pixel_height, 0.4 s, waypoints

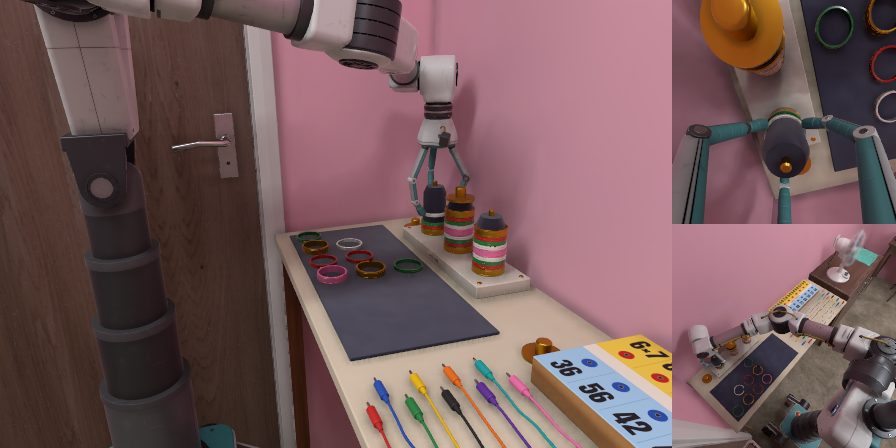R 212 337 1068, 0 100 0, -86 0 51, 53, tips 0 -31 199, 29 17 199, -29 17 199. Base. Camera 416, -1 32 95, 100 4 0

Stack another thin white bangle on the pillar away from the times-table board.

R434213067500500500505t500497500i502502500m497502500
